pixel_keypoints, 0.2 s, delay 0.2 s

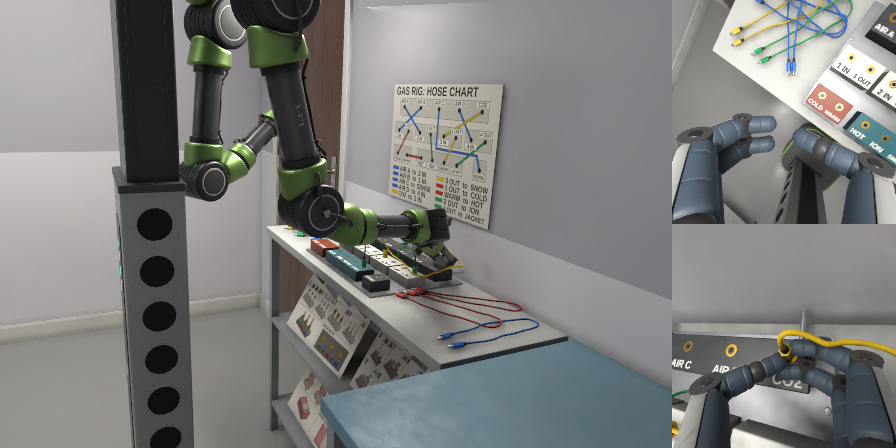R 284 106 1416, 45 58 68, 58 40 -71, 0, tips 0 -6 127, 12 14 132, -12 -1 127. L -101 -116 1582, -7 83 56, 78 39 -48, 16, tips 0 17 129, 12 -16 131, -12 -16 130. Base. Camera 1334, 3 -97 -24

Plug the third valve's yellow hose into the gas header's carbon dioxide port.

R588525500600559500606564500t500515488i500480488m500494496 L468388500470444501463439499t500500500i500499500m500500500 B500500500
